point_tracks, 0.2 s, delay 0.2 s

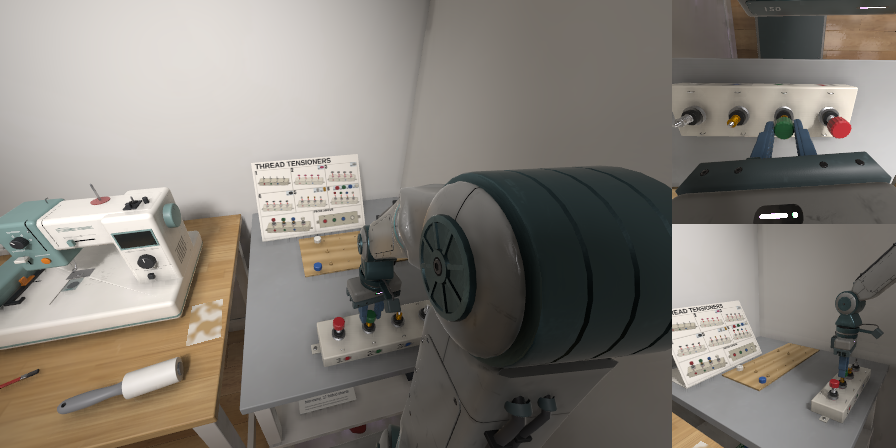R 83 219 621, 0 82 57, -95 18 -26, 27. Base. Camera 633, 0 -82 -57
0: (373.6, 279.3, 0.552)
1: (378.1, 311.2, 0.627)
2: (360.3, 316.6, 0.615)
base: (0.000, 0.000, 0.000)

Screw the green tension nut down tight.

0: (373.5, 279.5, 0.551)
1: (372.9, 316.0, 0.615)
2: (365.5, 312.0, 0.624)
